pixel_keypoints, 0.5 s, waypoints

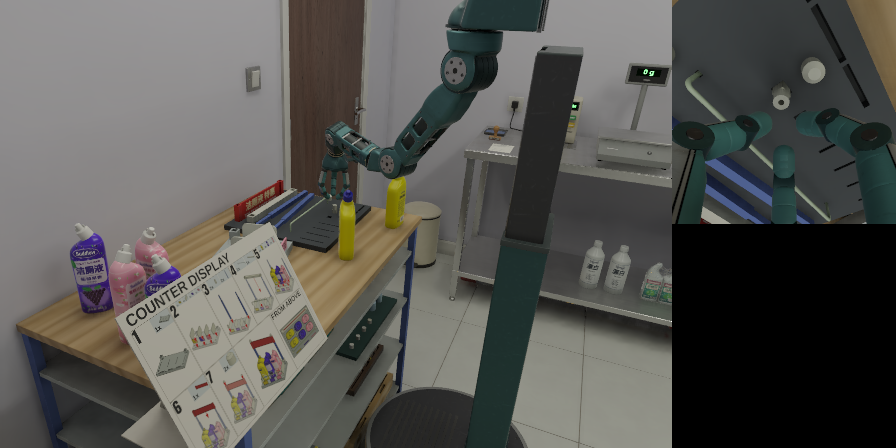R -10 -105 1771, -6 92 38, 0 39 -92, 24, tips 0 -20 152, 17 10 152, -18 10 153. Base. Camera 718, 2 -91 -41

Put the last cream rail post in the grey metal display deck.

R499411507497456510499464505t500500500i500500500m500500500 B500500500
